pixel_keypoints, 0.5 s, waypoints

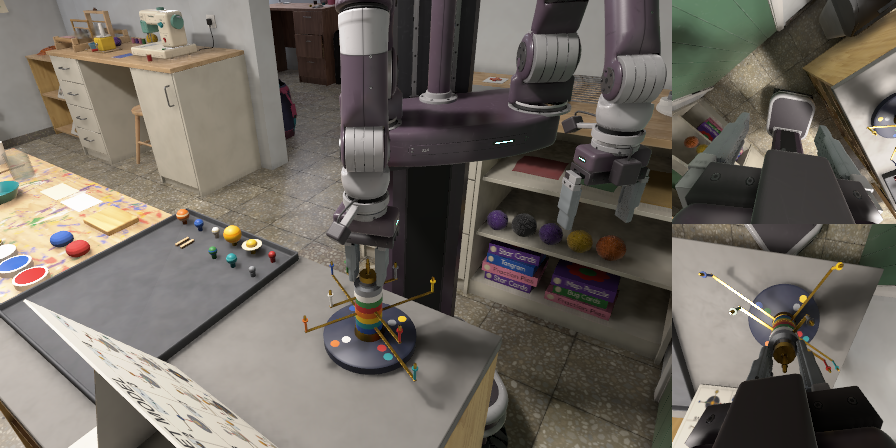R 53 83 765, 5 85 52, 94 12 -30, 37. L 431 -13 759, 6 85 52, -99 12 -9, 94. Base. Camera 621, -6 -86 -51

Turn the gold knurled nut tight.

R529480502526569498535576504 L774386500724493500788481500
